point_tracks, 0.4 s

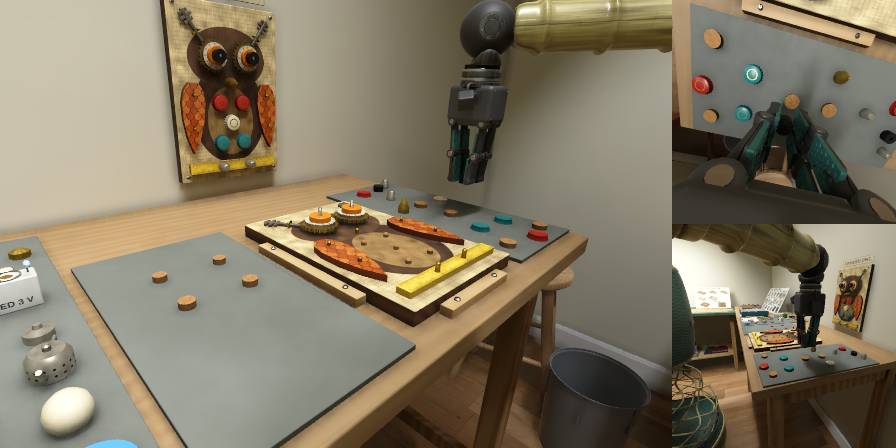R 237 -94 698, -3 94 34, -65 -28 71, 19. Camera 1008, 3 -94 -34
0: (476.0, 101.6, 0.658)
1: (475.4, 172.9, 0.685)
2: (456.4, 169.0, 0.712)

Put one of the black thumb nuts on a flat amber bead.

0: (436.4, 95.1, 0.613)
1: (433.6, 170.3, 0.649)
2: (421.8, 168.9, 0.657)
